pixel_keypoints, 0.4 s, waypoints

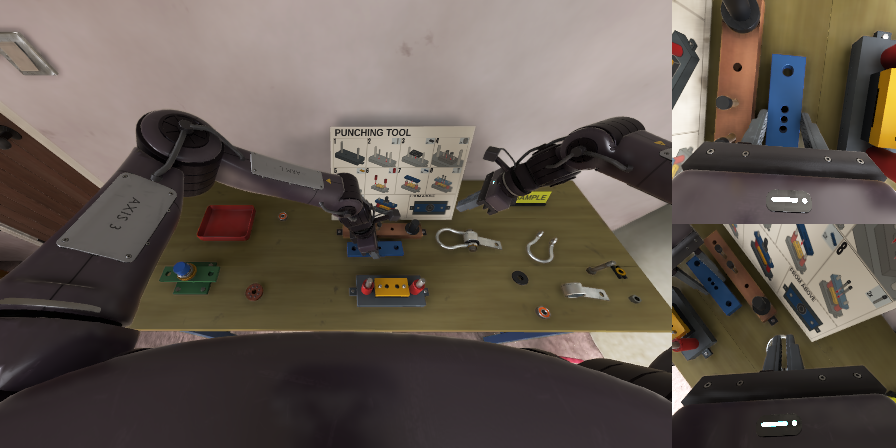R 355 -52 626, -35 30 89, 53 -71 46, 7. L 121 74 702, 37 50 78, 3 84 -54, 46. Base. Head 0 57. Camera 652, 0 -54 -84

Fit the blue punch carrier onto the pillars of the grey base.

R669442498624478495627465501 L536508339549553364546525361 B500500500 E501499
